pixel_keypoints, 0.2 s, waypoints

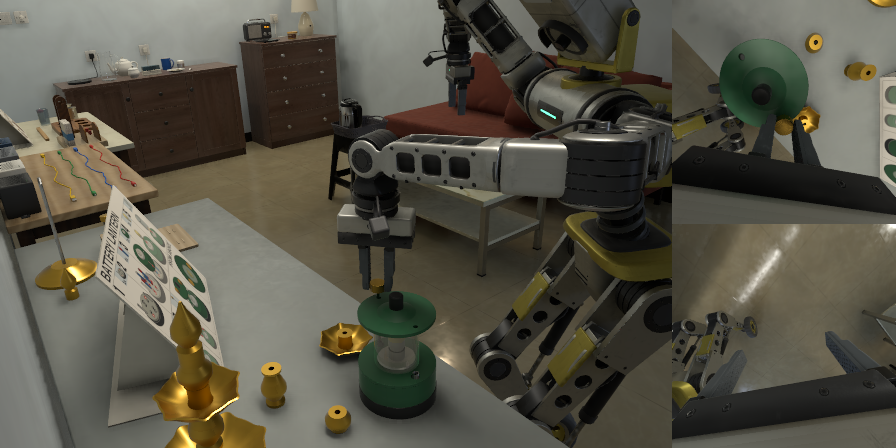R 354 -345 1561, 6 91 41, -2 -41 91, 110. L 66 91 838, 5 91 42, -97 -6 25, 23. Base. Camera 614, -6 -91 -41

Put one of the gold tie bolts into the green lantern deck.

L539484502534587499547589506 B500500500
